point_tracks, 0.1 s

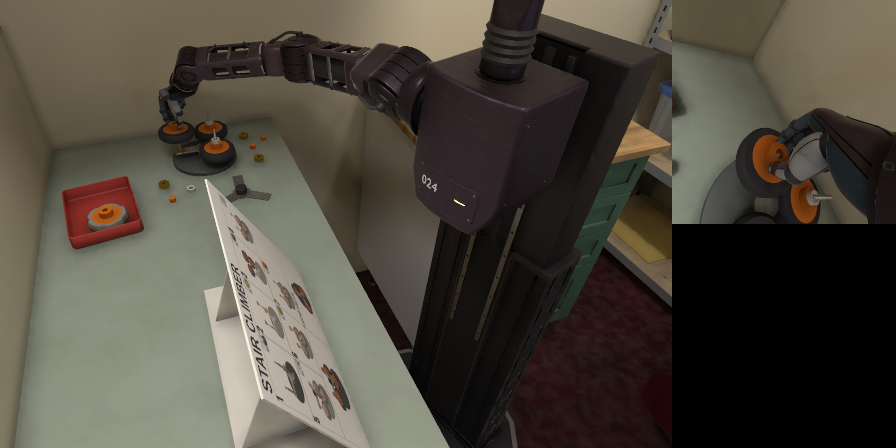R -410 -257 1253, -2 76 65, -76 -43 48, 20, tips 13 23 104, 19 57 105, 4 54 105, -8 36 47, -18 35 43. Base. Camera 746, 2 -76 -65
0: (164.6, 77.1, 1.175)
1: (178.9, 124.8, 1.243)
2: (169.3, 119.5, 1.262)
3: (0.013, 0.023, 0.104)
4: (0.019, 0.057, 0.105)
5: (0.004, 0.054, 0.105)
6: (-0.008, 0.036, 0.047)
7: (-0.018, 0.035, 0.043)
base: (0.000, 0.000, 0.000)

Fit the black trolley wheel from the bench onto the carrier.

0: (165.0, 79.1, 1.178)
1: (177.4, 125.5, 1.250)
2: (171.4, 122.2, 1.262)
3: (0.016, 0.048, 0.095)
4: (0.017, 0.040, 0.100)
5: (0.004, 0.044, 0.100)
6: (-0.009, 0.035, 0.047)
